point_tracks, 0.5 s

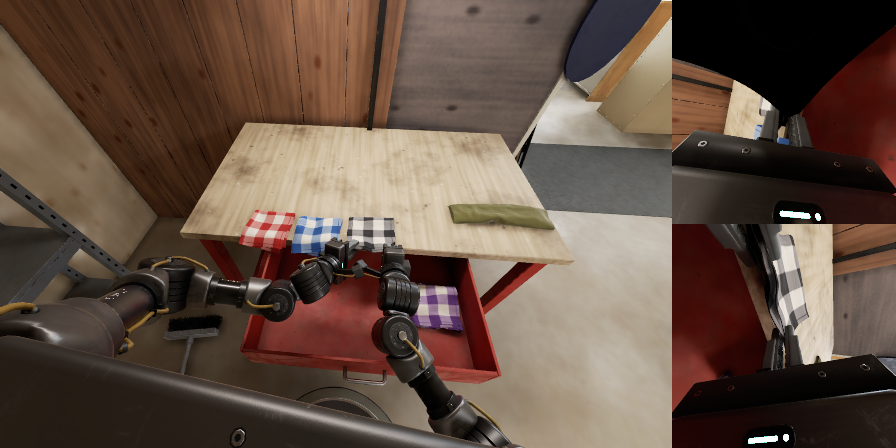R 147 72 735, 7 -40 91, 4 -92 -40, 5. L 52 66 741, 53 -32 78, -3 92 40, 14. Base. Camera 1459, 0 -64 -77
0: (391.4, 271.9, 0.625)
1: (385.5, 251.9, 0.740)
2: (386.5, 244.2, 0.730)
10: (330.4, 264.2, 0.648)
11: (352.6, 250.7, 0.748)
12: (353.3, 240.5, 0.735)
base: (0.000, 0.000, 0.000)

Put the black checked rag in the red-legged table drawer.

0: (396.9, 255.0, 0.593)
1: (389.2, 244.4, 0.713)
2: (390.2, 235.2, 0.706)
10: (332.7, 248.3, 0.617)
11: (355.2, 242.0, 0.720)
12: (355.9, 232.7, 0.714)
